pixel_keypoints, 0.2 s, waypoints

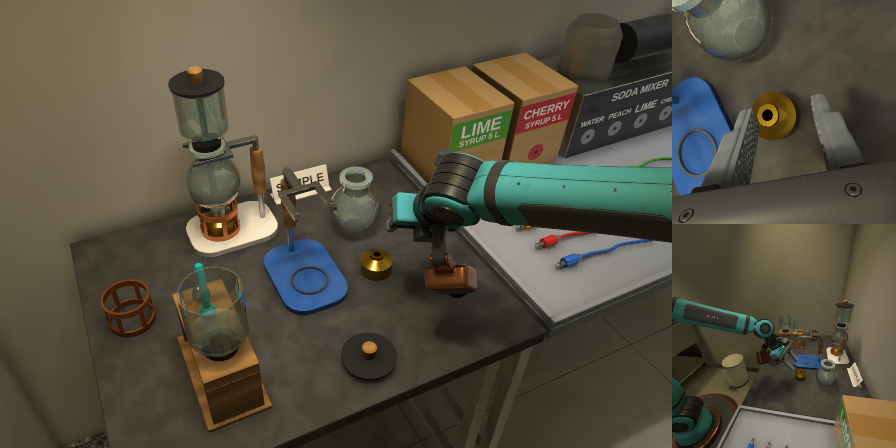R 123 4 1041, -22 23 95, 97 7 21, 42. Camera 811, 0 -75 -66

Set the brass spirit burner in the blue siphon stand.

R576515511535534509566524512
